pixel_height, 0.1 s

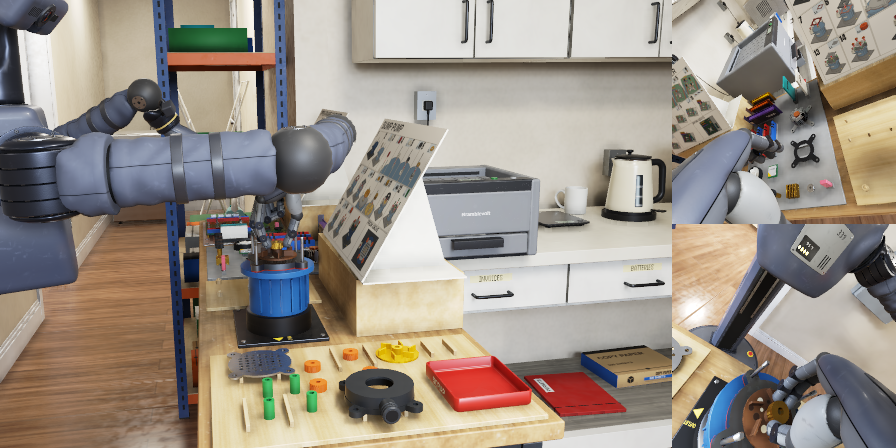R -111 274 1190, -4 100 1, -99 -4 -9, 19, tips 15 30 124, 23 64 125, 6 63 125, -10 43 56, -22 42 51. L -320 206 1516, 0 100 0, -85 0 -53, 96, tips 15 12 123, 21 -106 124, 4 -106 125, -13 -107 122, -28 -104 102. Base. Camera 446, 0 20 98, 100 1 0

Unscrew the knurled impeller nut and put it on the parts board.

R275239172499443498485t500512497i499495499m500494498r499500501l501499501 L196180240500500500500 B500500500
